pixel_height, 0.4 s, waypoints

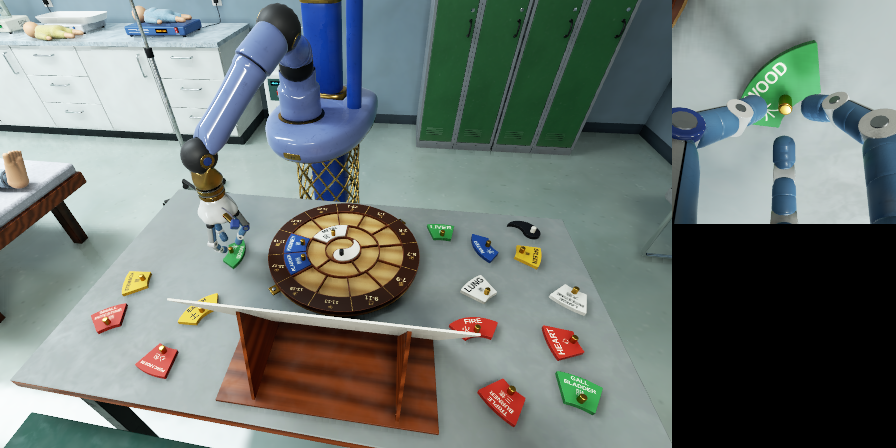R -298 610 650, 1 100 1, -98 1 -19, 30, tips 0 -23 147, 20 11 147, -20 12 146. Base. Camera 659, -2 65 76, 100 3 0

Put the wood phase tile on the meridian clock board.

R228241046500500500498t500502500i498499500m502499500 B500500500
